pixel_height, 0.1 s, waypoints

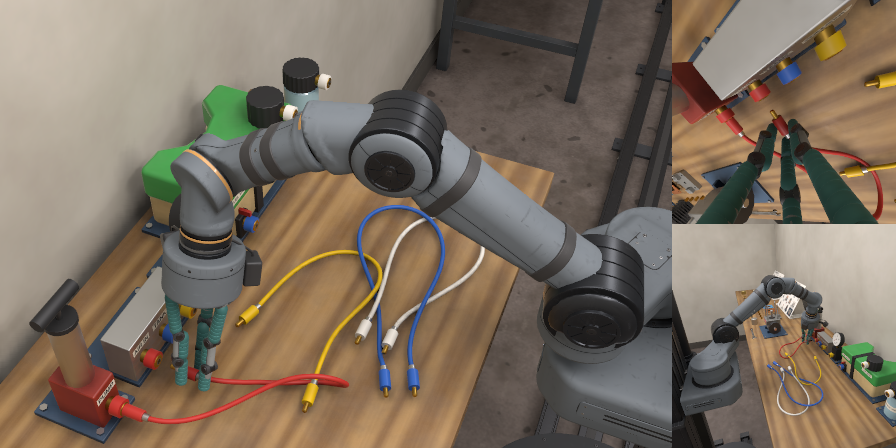R -176 941 649, -13 95 -29, 20 31 93, 20. Base. Camera 989, 1 71 70, 100 -1 0

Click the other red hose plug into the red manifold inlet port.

R182368046500500499492 B500500499
